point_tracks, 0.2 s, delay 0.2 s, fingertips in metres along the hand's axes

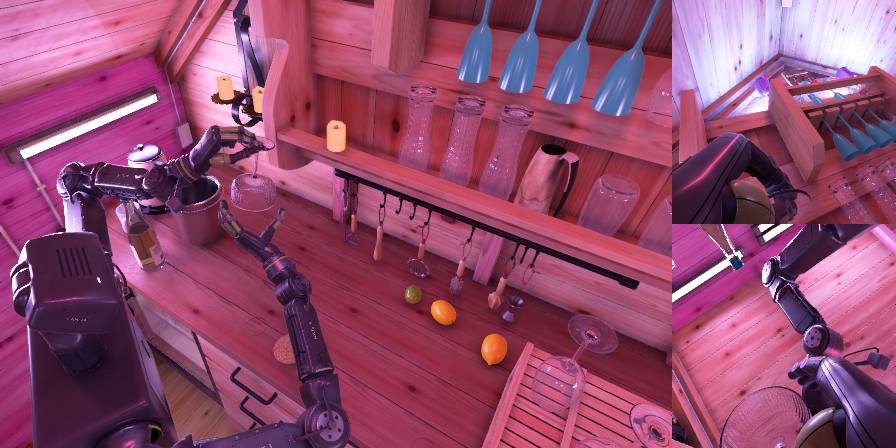R -198 -38 998, 1 -94 33, -98 -8 -19, 96, tips 15 -20 119, 21 113 120, 4 115 120, -12 116 116, -28 113 96. L -181 -168 914, 94 -5 32, -17 77 61, 0, tips 13 -42 123, 19 -55 125, 6 -54 125, -10 -43 56, -22 -42 51. Camera 1001, 0 -75 -66
0: (248.4, 255.6, 0.959)
1: (276.8, 209.3, 1.009)
2: (227.7, 205.1, 0.987)
3 thumb: (0.015, -0.020, 0.119)
4 index: (0.021, 0.113, 0.120)
5 middle: (0.004, 0.115, 0.120)
6 ring: (-0.012, 0.116, 0.116)
7 little: (-0.028, 0.113, 0.096)
10: (195.4, 146.3, 0.875)
11: (252.6, 150.6, 0.920)
12: (253.0, 142.6, 0.908)
13 thumb: (0.013, -0.042, 0.123)
14 index: (0.019, -0.055, 0.125)
15 middle: (0.006, -0.054, 0.125)
16 ring: (-0.010, -0.043, 0.056)
17 little: (-0.022, -0.042, 0.051)

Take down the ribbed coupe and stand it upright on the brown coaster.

0: (248.7, 245.4, 0.966)
1: (276.9, 200.0, 1.016)
2: (228.3, 195.5, 0.994)
3 thumb: (0.015, -0.021, 0.118)
4 index: (0.021, 0.115, 0.119)
10: (195.5, 146.3, 0.875)
11: (252.7, 150.6, 0.920)
12: (253.1, 142.6, 0.908)
13 thumb: (0.017, -0.072, 0.107)
14 index: (0.019, -0.035, 0.116)
15 middle: (0.005, -0.045, 0.121)
16 ring: (-0.010, -0.042, 0.056)
17 little: (-0.021, -0.042, 0.051)
